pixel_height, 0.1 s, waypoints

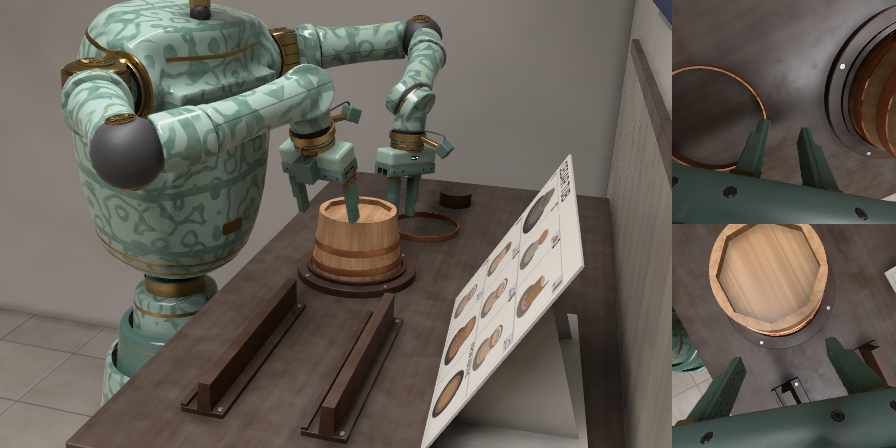R -6 436 1194, 17 95 26, 85 -1 -53, 85. L 135 520 1420, -4 99 -10, -82 -9 -57, 30. Base. Camera 586, 1 36 93, 100 -2 0

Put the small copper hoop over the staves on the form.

R327208149500500500500 L405211056504470506500 B500500500
